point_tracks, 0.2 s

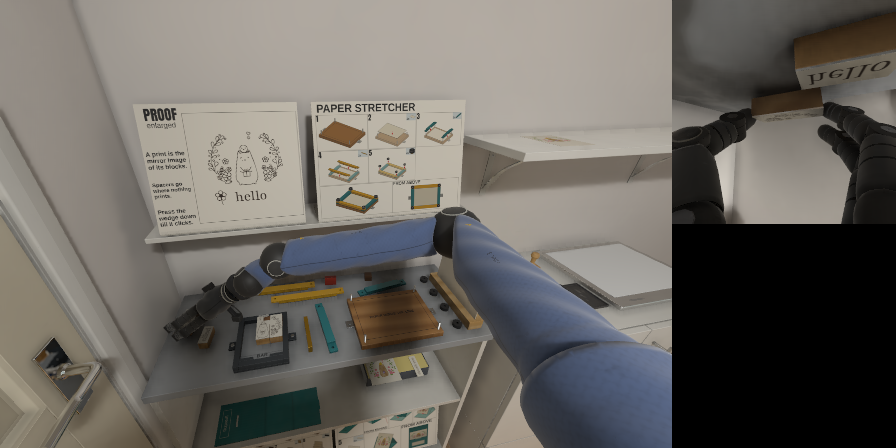R -425 266 778, -79 46 40, -23 38 -90, 77, tips 0 -45 177, 15 54 178, -15 55 178. Base. Head -16 28. Camera 640, 0 -88 -47
0: (213.6, 300.4, 0.730)
1: (199.8, 304.0, 0.822)
2: (175.5, 327.0, 0.735)
3: (0.000, -0.045, 0.177)
4: (0.015, 0.054, 0.178)
5: (-0.015, 0.055, 0.178)
base: (0.000, 0.000, 0.000)
head: (-0.271, 0.485)

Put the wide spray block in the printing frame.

0: (214.0, 296.3, 0.719)
1: (198.7, 302.2, 0.805)
2: (177.7, 321.4, 0.731)
3: (0.000, -0.039, 0.176)
4: (0.015, 0.045, 0.178)
